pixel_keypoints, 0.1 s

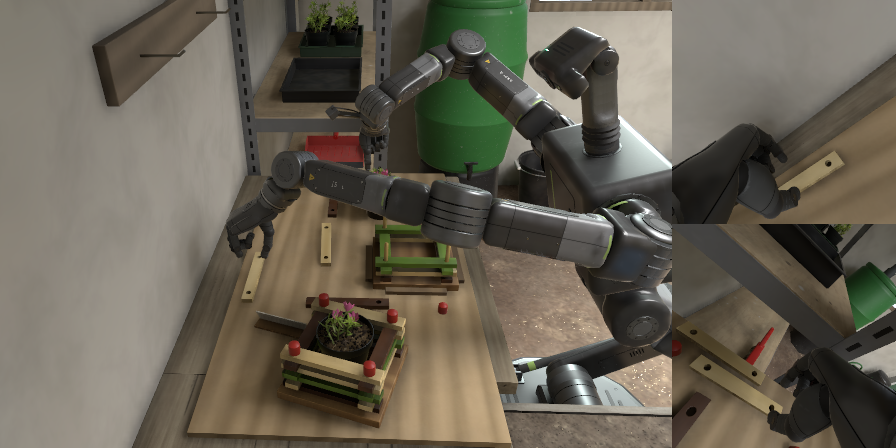R 85 -167 1461, 2 85 53, 5 -53 85, 21, tips 15 22 124, 15 72 126, 7 43 74, -10 41 66, -21 39 60. L -172 57 1113, 2 85 53, 100 2 -6, 21, tips 15 -22 124, 15 -72 125, 7 -43 74, -10 -40 66, -21 -39 59. Base. Camera 709, -2 -85 -53

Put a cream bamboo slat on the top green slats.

R531342500531412498531400502t500500500i500500500m500500500r500500500l500500500 L409468503427545503404544504t500500500i500499500m500500500r500500500l500500500 B500500500
